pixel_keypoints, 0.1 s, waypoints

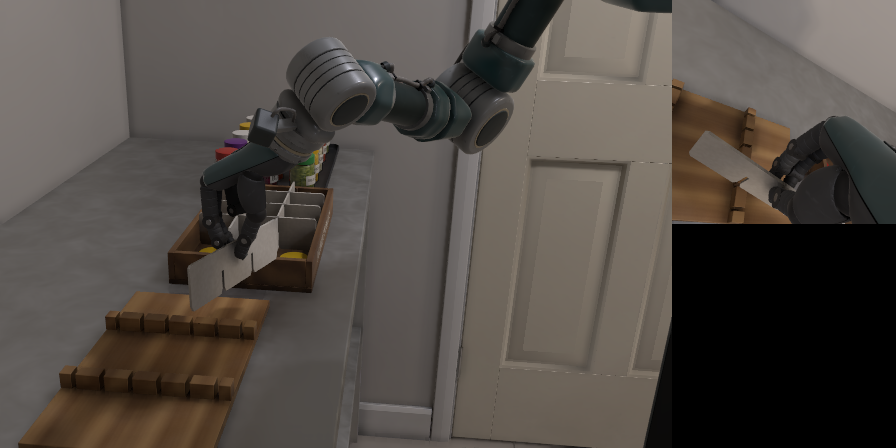R -114 26 823, -4 93 37, -90 -19 38, 0, tips 15 41 124, 24 53 125, 6 54 125, -10 41 58, -21 41 52. Base. Camera 446, 3 -93 -36

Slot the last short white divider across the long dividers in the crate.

R405361567412508562399500570t502517493i498492496m500492496r500501499l500502498 B500500500
